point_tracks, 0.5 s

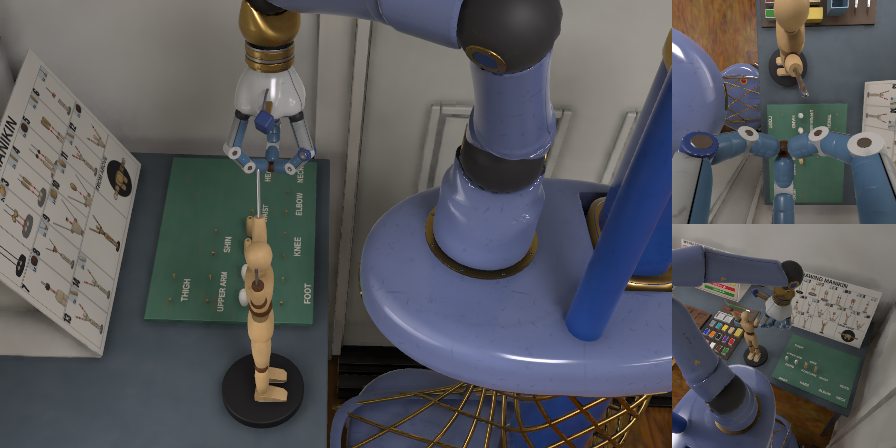R -85 -72 1141, -3 83 56, -86 -31 41, 9, tips 0 -13 132, 11 6 132, -10 6 132. Base. Camera 1160, 5 -66 -75
0: (269.3, 84.1, 1.074)
1: (279.3, 171.0, 1.135)
2: (261.1, 164.8, 1.147)
3: (0.000, -0.013, 0.132)
4: (0.011, 0.006, 0.132)
5: (-0.010, 0.006, 0.132)
base: (0.000, 0.000, 0.000)

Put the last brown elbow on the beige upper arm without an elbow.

0: (254.1, 62.3, 1.012)
1: (262.9, 158.5, 1.065)
2: (249.7, 154.6, 1.074)
3: (0.000, -0.009, 0.129)
4: (0.005, 0.003, 0.128)
5: (-0.004, 0.002, 0.128)
